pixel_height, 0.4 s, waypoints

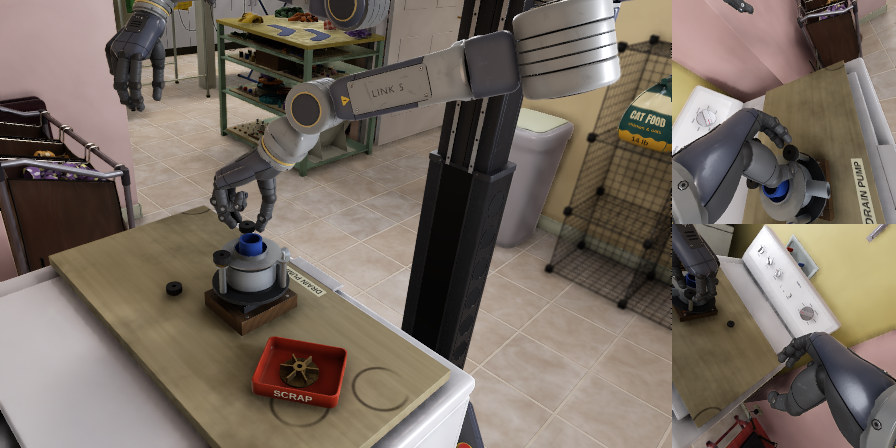R -313 294 923, 0 100 0, -30 0 -96, 46, tips 15 17 124, 23 77 125, 6 77 125, -10 40 66, -22 39 59. L -110 418 728, 0 100 -1, 95 -1 -32, 28, tips 14 -25 124, 24 -68 125, 6 -68 126, -10 -41 62, -21 -39 58. Base. Camera 567, 4 49 87, 100 -7 0

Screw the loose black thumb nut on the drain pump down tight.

R146097273500500500501t500500500i500500500m500501500r500500500l500500500 L246220146500444501499t500500500i500500500m500500500r500500502l501500502 B500500500
